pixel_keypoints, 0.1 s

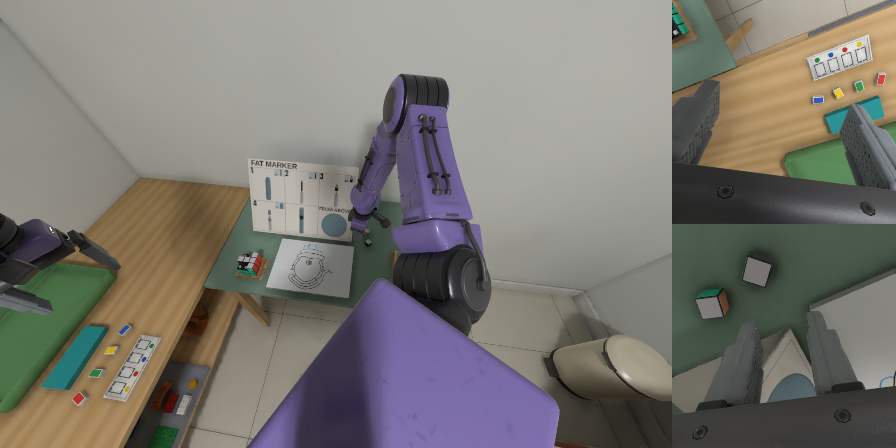R 89 40 865, -1 61 79, -39 73 -56, 36. L -456 104 397, 0 61 79, -64 61 -47, 94. Base. Head -50 52. Camera 1530, 0 -61 -79

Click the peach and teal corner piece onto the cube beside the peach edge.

R535474548533497541529511544 L163533500 B500500500 E501500
